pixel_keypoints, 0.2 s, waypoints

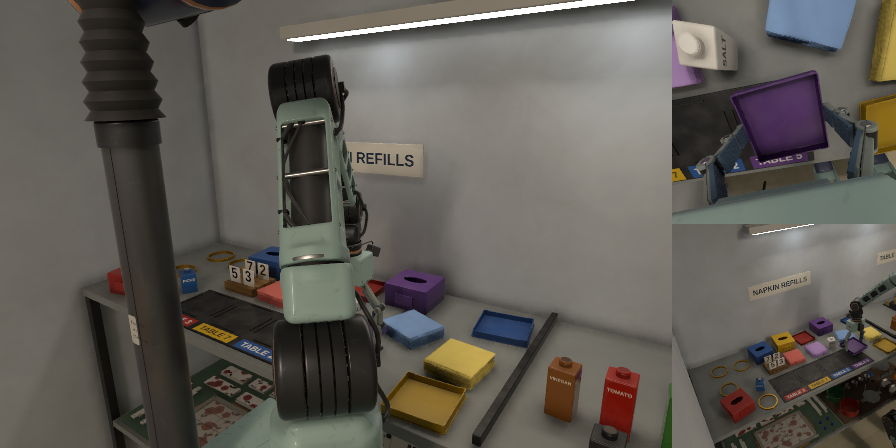R 31 236 1038, 5 96 26, 85 10 -52, 119. Base. Camera 562, -3 -96 -27

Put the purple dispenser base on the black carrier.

R498590509477654511525676508 B500500500
